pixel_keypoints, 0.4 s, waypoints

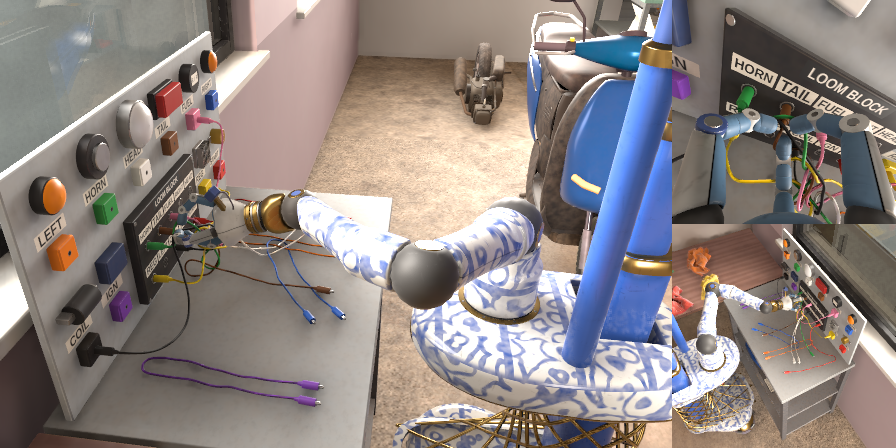R -304 12 1135, -96 15 23, 14 -44 89, 17, tips 0 -17 132, 14 8 131, -15 8 132. Base. Camera 742, 1 -86 -51

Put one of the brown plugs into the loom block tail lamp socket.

R406493497344516495353501500t500500502i505503503m498501501 B501500499
